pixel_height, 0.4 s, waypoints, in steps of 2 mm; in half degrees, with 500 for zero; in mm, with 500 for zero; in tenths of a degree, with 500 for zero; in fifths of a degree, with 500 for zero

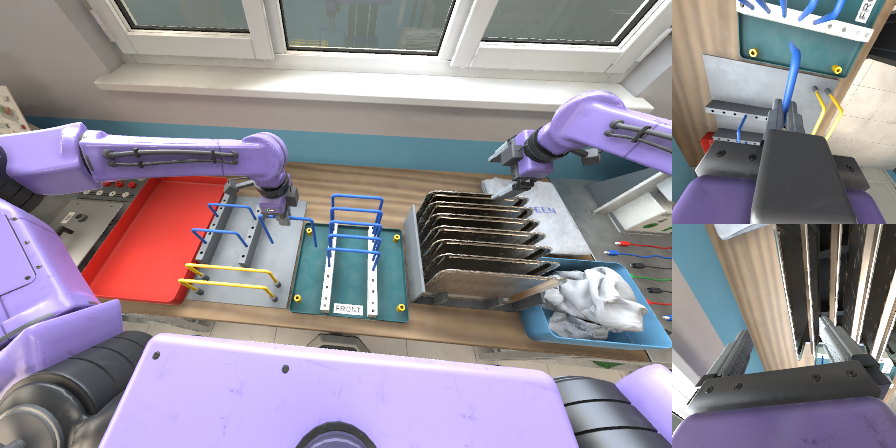R 410 417 400, 3 95 31, -9 31 -95, 94. L -133 489 322, 0 100 1, -9 1 -100, 8. Base. Head 5 58. Camera 1531, 0 85 53, 100 0 0

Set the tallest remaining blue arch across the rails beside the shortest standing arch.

R498176557 L311247521499500500492
